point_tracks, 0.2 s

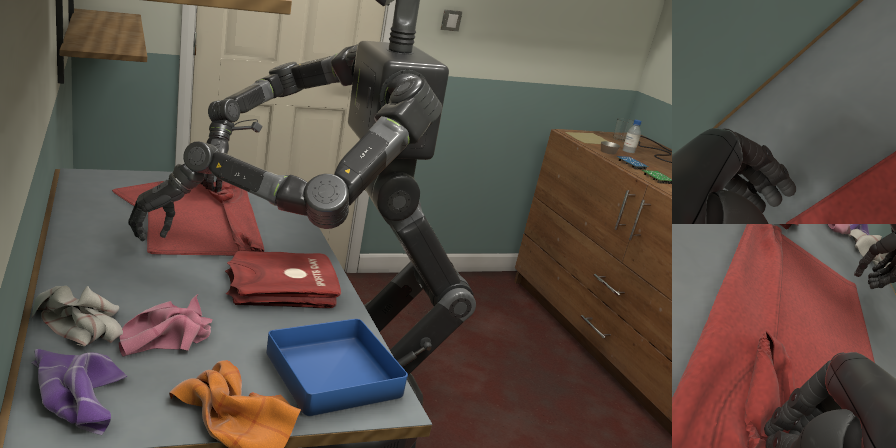R -340 -105 2035, -13 91 40, -6 40 -92, 0, tips 15 43 125, 21 54 127, 2 48 124, -13 47 122, -28 49 109. L -429 19 1662, -13 91 40, 97 3 25, 30, tips 15 -24 124, 21 -69 125, 4 -69 125, -12 -70 122, -28 -72 109. Base. Camera 784, 13 -91 -40
0: (219.1, 146.6, 1.987)
1: (217.2, 185.2, 2.044)
2: (215.7, 187.6, 2.026)
3: (0.015, 0.043, 0.125)
4: (0.021, 0.054, 0.127)
5: (0.002, 0.048, 0.124)
6: (-0.013, 0.047, 0.122)
7: (-0.028, 0.049, 0.109)
10: (153.5, 183.4, 1.615)
11: (163.1, 231.2, 1.669)
12: (141.1, 230.8, 1.656)
13: (0.015, -0.024, 0.124)
14: (0.021, -0.069, 0.125)
15: (0.004, -0.069, 0.125)
16: (-0.012, -0.070, 0.122)
17: (-0.028, -0.072, 0.109)
base: (0.000, 0.000, 0.000)

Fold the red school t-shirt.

0: (216.9, 143.6, 1.980)
1: (214.9, 182.3, 2.038)
2: (213.4, 184.7, 2.019)
3: (0.021, 0.082, 0.101)
4: (0.019, 0.027, 0.113)
5: (0.005, 0.040, 0.119)
10: (153.5, 183.4, 1.615)
11: (163.1, 231.3, 1.669)
12: (141.1, 230.8, 1.656)
15: (0.004, -0.070, 0.125)
16: (-0.012, -0.069, 0.121)
17: (-0.028, -0.071, 0.109)
